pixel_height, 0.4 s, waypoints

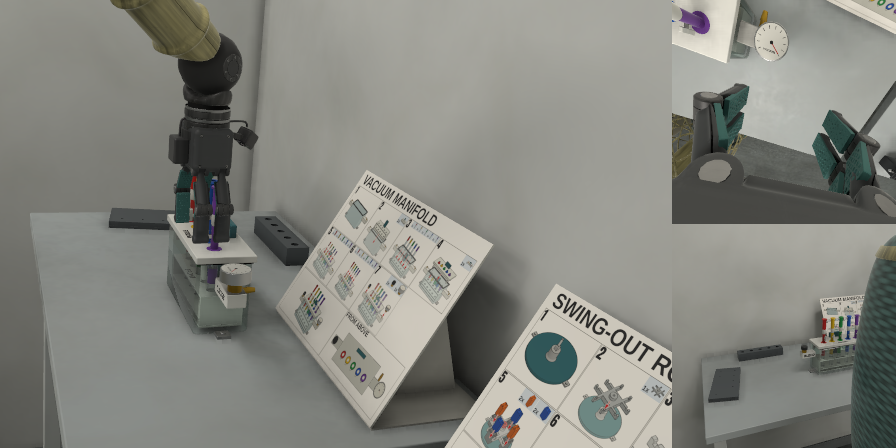R -159 351 1133, 0 100 1, 43 0 -90, 85. Camera 576, 3 28 96, 99 -10 0

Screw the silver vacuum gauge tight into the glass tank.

R195226224499500501500
